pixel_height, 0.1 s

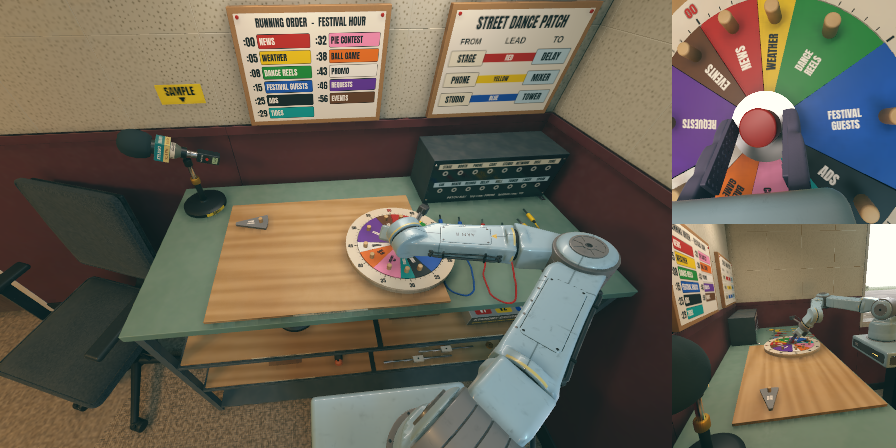R 218 637 573, 25 74 63, 93 0 -36, 42. Camera 702, 0 71 71, 100 0 0

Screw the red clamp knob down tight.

R407237066498471501500
